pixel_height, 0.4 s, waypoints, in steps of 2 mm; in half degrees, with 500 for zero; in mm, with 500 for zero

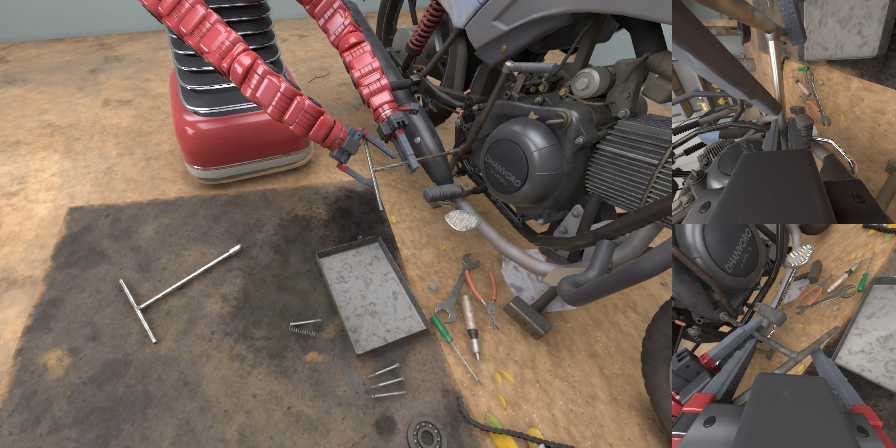R 140 535 629, 83 55 -10, -48 61 -63, 80. L 220 533 646, 40 41 -82, -15 91 38, 10. Camera 794, 3 77 64, 100 -4 0

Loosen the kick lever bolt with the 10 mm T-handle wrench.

R383168132485500493500 L413165132488499495490
